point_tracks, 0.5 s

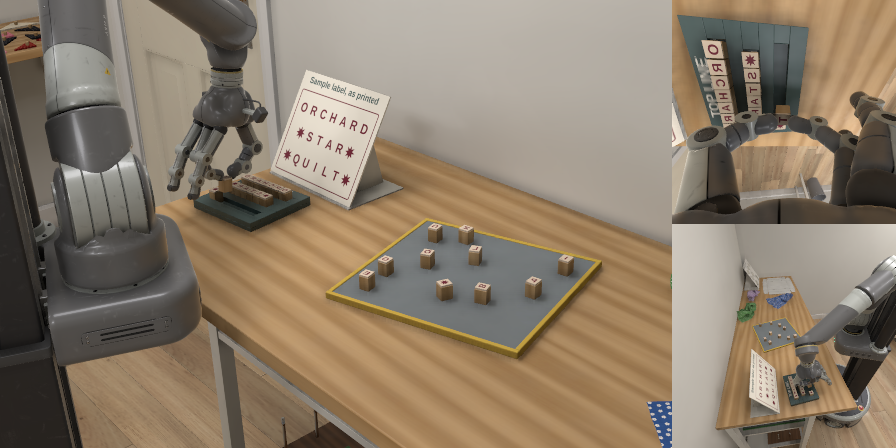R -209 -88 1763, -6 94 33, -71 19 -68, 12, tips 0 -20 158, 30 94 176, 0 15 160, -30 95 176. Base. Camera 748, -5 -90 -44
0: (225.1, 113.5, 1.723)
1: (230.4, 174.7, 1.774)
2: (217.2, 177.4, 1.752)
3: (0.000, -0.020, 0.158)
4: (0.030, 0.094, 0.176)
5: (0.000, 0.015, 0.160)
6: (-0.030, 0.095, 0.176)
base: (0.000, 0.000, 0.000)

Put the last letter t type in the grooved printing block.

0: (224.0, 118.7, 1.739)
1: (225.3, 180.2, 1.783)
2: (217.0, 181.6, 1.769)
3: (0.000, -0.016, 0.155)
5: (0.000, 0.007, 0.157)
